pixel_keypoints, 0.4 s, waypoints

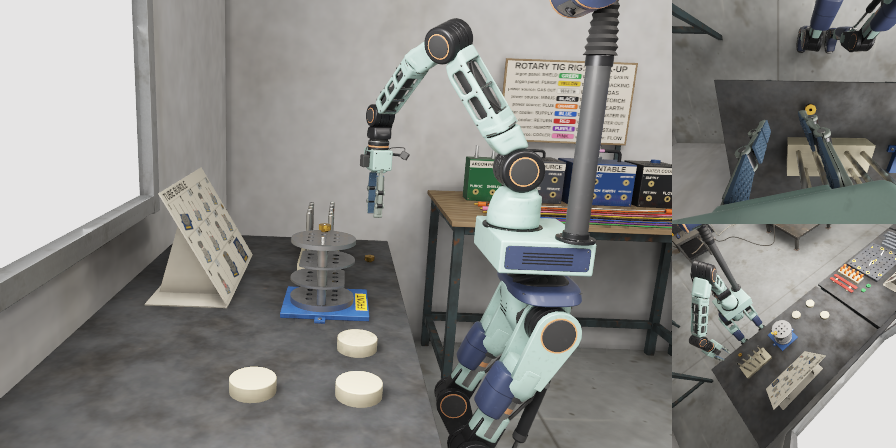R 118 -47 1786, -5 97 23, 26 23 -94, 52. Base. Camera 1360, 4 -97 -23

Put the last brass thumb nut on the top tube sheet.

R537463478526518474543525483 B500500500
